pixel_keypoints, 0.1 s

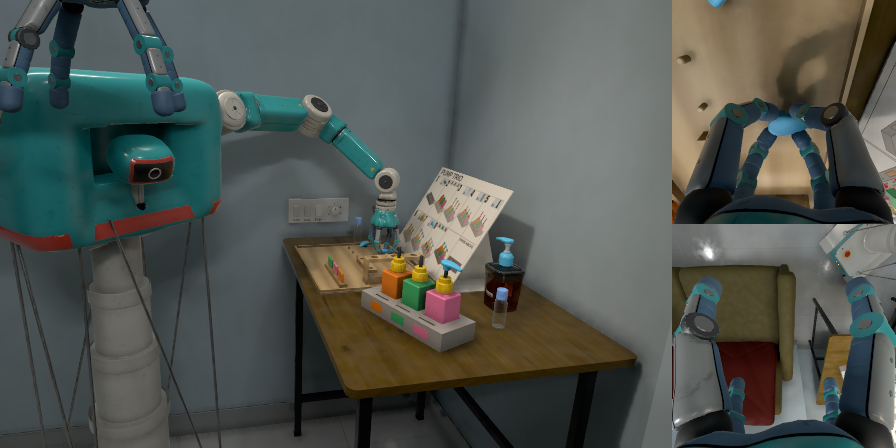R -193 -105 396, -3 97 26, 54 -20 82, 126, tips 0 -73 123, 72 0 123, 0 72 123, -72 0 123. L 145 78 1446, -3 97 25, 51 -20 84, 22, tips 0 16 123, 16 0 122, 0 -19 122, -20 0 123. Base. Camera 1222, 3 -97 -26

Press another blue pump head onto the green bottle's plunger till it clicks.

R256107500 L549468484549524480545527489t500484492i483500491m499520489r523500488 B500500500
